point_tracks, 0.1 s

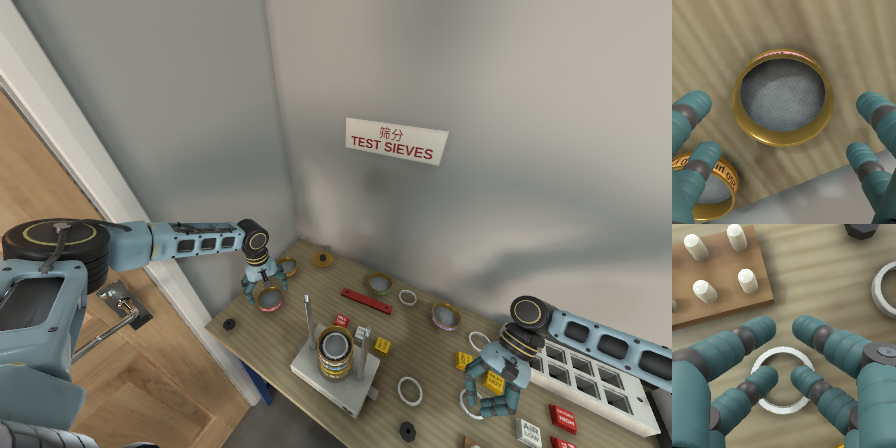R 310 382 484, -44 89 14, -70 -43 57, 9, tips 18 -12 131, 19 13 131, -19 12 131, -19 -12 131. L -215 204 700, 0 80 60, -87 29 -39, 87, tips 19 51 131, 19 -51 131, -19 -51 131, -19 51 131. Base. Camera 661, 0 -79 -61
0: (508.8, 354.7, 0.467)
1: (485.8, 405.6, 0.476)
2: (471.6, 393.8, 0.492)
3: (0.018, -0.012, 0.131)
4: (0.019, 0.013, 0.131)
5: (-0.019, 0.012, 0.131)
6: (-0.019, -0.012, 0.131)
10: (258.3, 261.6, 0.628)
11: (248.7, 295.3, 0.680)
12: (282.6, 281.5, 0.721)
13: (0.019, 0.051, 0.131)
14: (0.019, -0.051, 0.131)
15: (-0.019, -0.051, 0.131)
16: (-0.019, 0.051, 0.131)
base: (0.000, 0.000, 0.000)

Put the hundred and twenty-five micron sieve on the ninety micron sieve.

0: (508.9, 354.8, 0.467)
1: (485.9, 405.5, 0.476)
2: (471.7, 393.8, 0.492)
3: (0.018, -0.013, 0.130)
4: (0.019, 0.012, 0.131)
10: (259.4, 263.9, 0.634)
11: (249.8, 297.2, 0.686)
12: (283.5, 283.4, 0.727)
